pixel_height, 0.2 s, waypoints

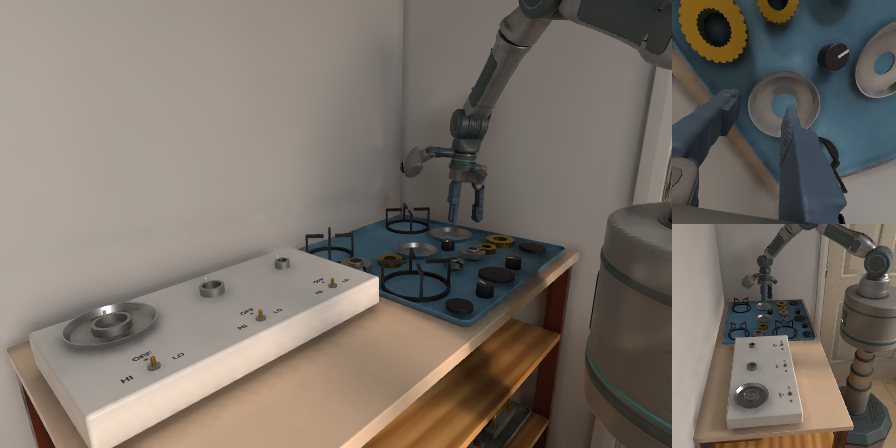R 314 326 1132, -9 100 -1, -99 -9 -11, 52. Base. Camera 387, -1 28 96, 100 3 0

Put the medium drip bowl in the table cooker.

R457217059501501498500 B500500500
